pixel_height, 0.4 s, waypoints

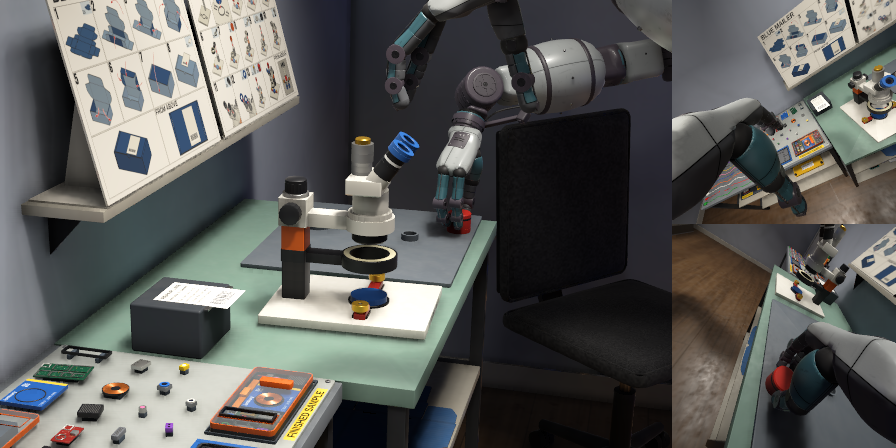R 245 622 2077, 0 100 0, -53 0 -85, 37, tips 21 26 153, 34 85 155, 9 84 154. L 151 236 1269, 0 100 0, 98 0 -22, 119, tips 22 14 152, 30 -130 154, 6 -130 154. Base. Camera 662, 0 30 96, 100 -1 0

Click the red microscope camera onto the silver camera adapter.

R456204065500500500486t502521495i498488497m500491497 L465093427500500500500 B500500500
